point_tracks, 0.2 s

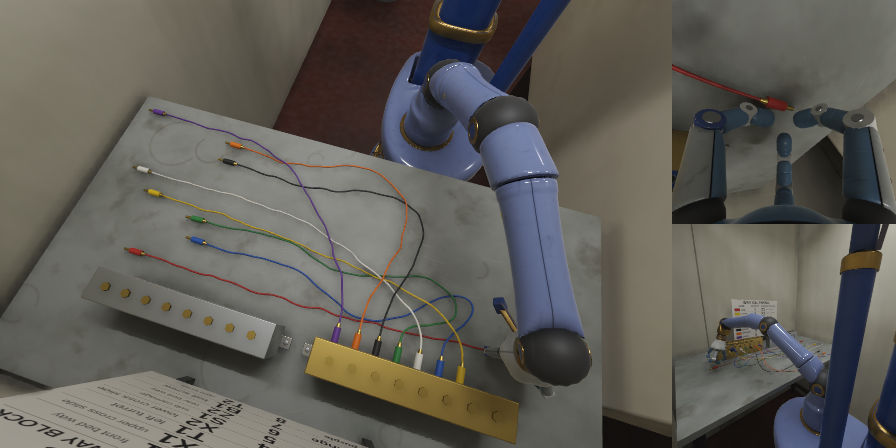R 362 261 594, 36 40 84, 92 1 -39, 24, tips 0 -20 133, 17 10 132, -17 10 132. Base. Camera 676, 2 -35 -94
0: (532.0, 355.0, 0.493)
1: (507.7, 354.9, 0.603)
2: (533.7, 358.9, 0.585)
3: (0.000, -0.020, 0.133)
4: (0.017, 0.010, 0.132)
5: (-0.017, 0.010, 0.132)
base: (0.000, 0.000, 0.000)

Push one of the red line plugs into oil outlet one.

0: (531.9, 355.0, 0.493)
1: (508.4, 355.0, 0.602)
2: (532.8, 358.8, 0.586)
3: (0.000, -0.013, 0.136)
